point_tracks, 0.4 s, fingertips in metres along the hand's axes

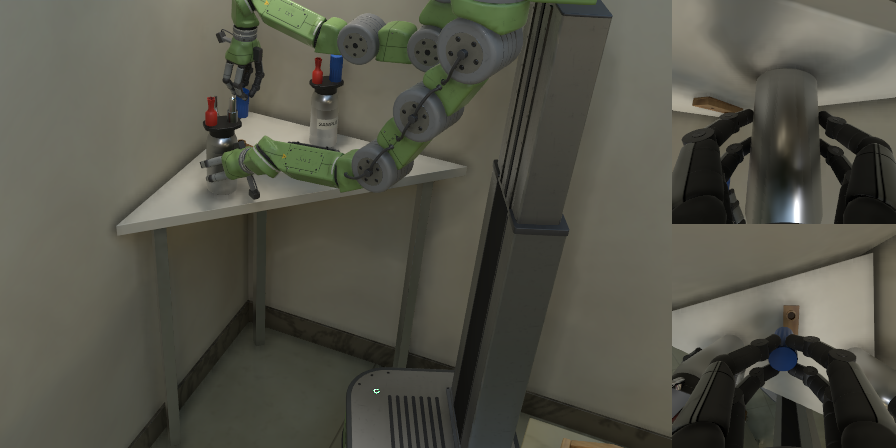R -237 -337 2111, -10 80 59, 59 -43 68, 4, tips 19 -10 145, 18 10 145, -18 11 145, -18 -13 145. L -277 -142 2045, -52 3 86, -82 29 -50, 67, tips 18 43 146, 18 -40 147, -18 -40 147, -18 43 147. Base. Camera 1942, 6 -82 -57
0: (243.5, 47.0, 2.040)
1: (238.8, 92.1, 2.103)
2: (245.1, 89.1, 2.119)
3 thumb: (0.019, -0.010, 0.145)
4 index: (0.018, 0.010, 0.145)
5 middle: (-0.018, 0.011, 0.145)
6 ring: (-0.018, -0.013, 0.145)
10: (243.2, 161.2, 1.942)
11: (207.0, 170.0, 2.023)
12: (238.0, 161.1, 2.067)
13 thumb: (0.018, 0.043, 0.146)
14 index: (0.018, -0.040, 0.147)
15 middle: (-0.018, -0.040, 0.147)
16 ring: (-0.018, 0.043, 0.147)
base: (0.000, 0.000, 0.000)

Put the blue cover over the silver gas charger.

0: (234.0, 30.4, 1.920)
1: (231.6, 79.3, 1.982)
2: (232.7, 75.6, 1.998)
3 thumb: (0.018, -0.002, 0.141)
4 index: (0.018, -0.005, 0.138)
5 middle: (-0.018, -0.004, 0.138)
6 ring: (-0.018, 0.004, 0.138)
10: (243.5, 161.3, 1.942)
11: (209.8, 169.2, 2.027)
12: (235.6, 161.8, 2.063)
13 thumb: (0.019, 0.025, 0.144)
14 index: (0.017, -0.010, 0.140)
15 middle: (-0.019, -0.010, 0.140)
16 ring: (-0.018, 0.010, 0.140)
